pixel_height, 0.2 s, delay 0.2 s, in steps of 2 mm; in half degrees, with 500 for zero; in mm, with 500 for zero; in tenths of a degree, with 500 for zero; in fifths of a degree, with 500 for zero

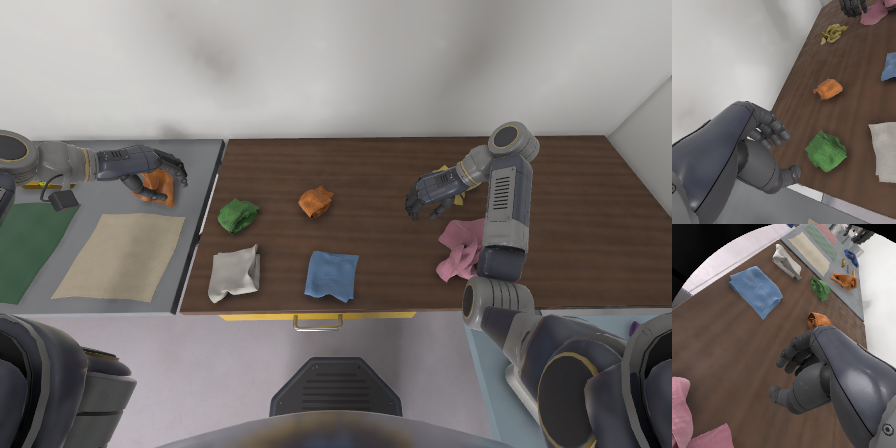R 220 561 382, -1 100 -1, -100 -1 -5, 24, tips 15 27 124, 21 66 125, 4 66 125, -12 67 122, -28 69 110. L -364 470 392, 19 97 15, -75 24 -61, 36, tips 15 -21 124, 21 -72 125, 4 -72 125, -12 -72 122, -28 -74 109. Base. Head 0 57. Camera 1470, 0 84 54, 100 0 0

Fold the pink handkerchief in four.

R436216452501503499500t501500500i500499500m500500500r500500500l500500500 L171187500500500500499t500500500i501501499m500501499r500500500l500500500 B500500500
